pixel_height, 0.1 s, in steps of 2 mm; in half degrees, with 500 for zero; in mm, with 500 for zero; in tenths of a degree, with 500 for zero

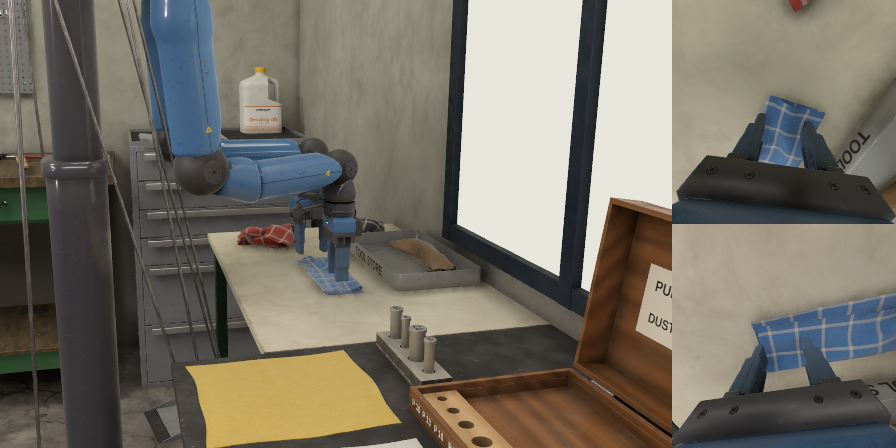R 10 450 1497, 0 100 -1, -24 1 97, 50. L -52 448 1685, -1 100 0, 91 1 41, 50. Base. Camera 1289, 0 23 97, 100 -1 0

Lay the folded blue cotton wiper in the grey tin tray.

R337270419500500500500 L311245422500490500501 B500500500
